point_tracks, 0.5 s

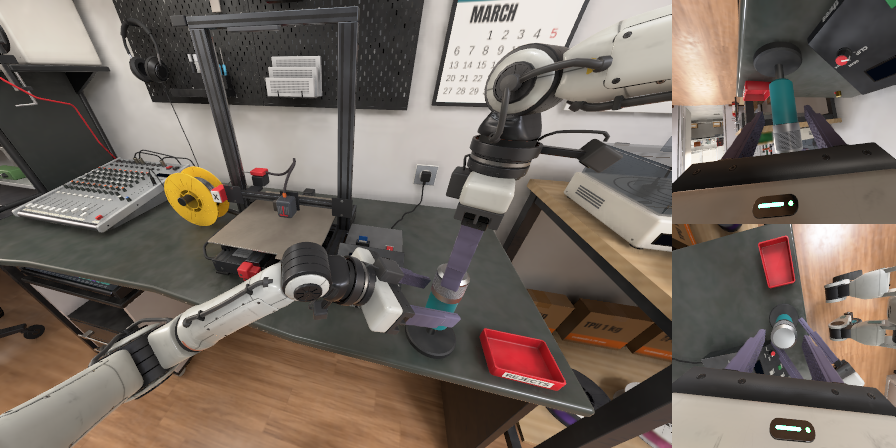R 199 70 376, 0 83 55, -57 45 -68, 69. L 180 137 414, 85 29 44, -24 -53 81, 74. Base. Camera 1200, 0 -83 -55
0: (480.8, 201.0, 0.310)
1: (460.6, 250.9, 0.406)
2: (449.3, 282.5, 0.345)
10: (384.2, 287.4, 0.361)
11: (419.9, 279.3, 0.452)
12: (450.9, 321.2, 0.375)
base: (0.000, 0.000, 0.000)

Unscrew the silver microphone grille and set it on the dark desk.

0: (472.9, 222.6, 0.330)
1: (454.6, 266.2, 0.425)
2: (443.7, 296.4, 0.367)
10: (398.2, 295.5, 0.382)
11: (431.1, 287.6, 0.469)
12: (458.8, 324.2, 0.401)
